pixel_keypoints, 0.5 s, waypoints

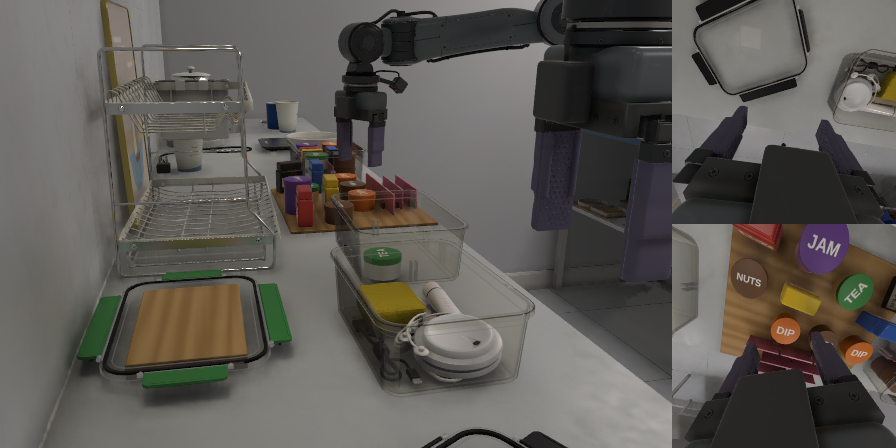R 45 -128 1159, 0 96 29, -66 -22 72, 72. L 175 7 414, 0 96 29, -21 -28 93, 94. Base. Camera 324, 0 -96 -29

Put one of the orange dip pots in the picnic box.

R523362519538461519507448518 L778241501 B500500500
